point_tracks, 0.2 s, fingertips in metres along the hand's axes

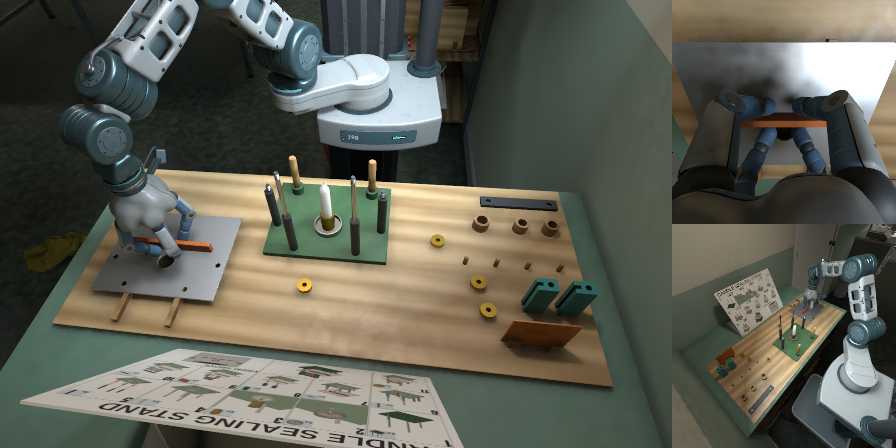R -325 34 764, 6 62 78, 61 60 -52, 35, tips 0 -27 158, 27 0 158, 0 27 157, -27 0 157. Base. Camera 1500, -6 -62 -78
0: (139.6, 199.3, 0.670)
1: (161.8, 231.9, 0.778)
2: (172.8, 249.6, 0.750)
3 thumb: (0.000, -0.027, 0.158)
4 index: (0.027, 0.000, 0.158)
5 middle: (0.000, 0.027, 0.157)
6 ring: (-0.027, 0.000, 0.157)
base: (0.000, 0.000, 0.000)

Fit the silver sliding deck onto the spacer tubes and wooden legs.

0: (139.6, 199.3, 0.670)
1: (162.8, 233.4, 0.776)
2: (171.8, 248.0, 0.752)
3 thumb: (0.000, -0.022, 0.157)
4 index: (0.022, 0.000, 0.158)
5 middle: (0.000, 0.022, 0.157)
6 ring: (-0.022, 0.000, 0.157)
